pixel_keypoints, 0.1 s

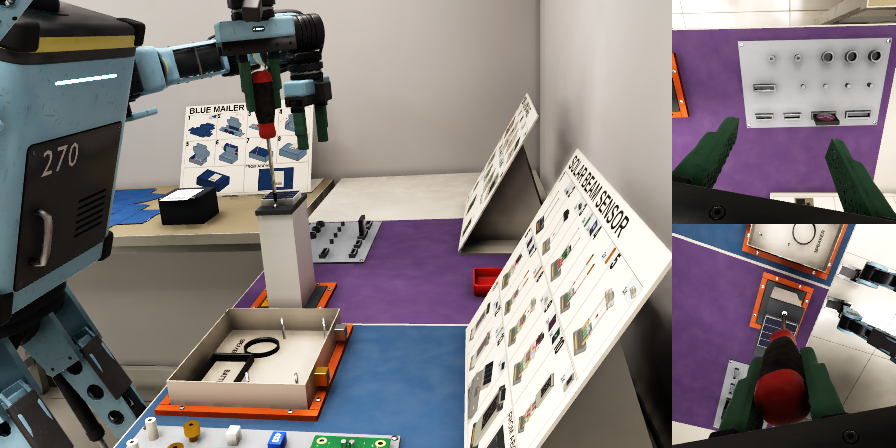R -111 -186 977, 9 95 30, -94 18 -30, 29. L -46 -171 1295, 10 95 28, 43 -30 85, 75. Base. Camera 428, -9 -96 -28

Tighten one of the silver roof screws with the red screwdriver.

R418193500432314499421316500 L470283500487367500465380500 B500500500
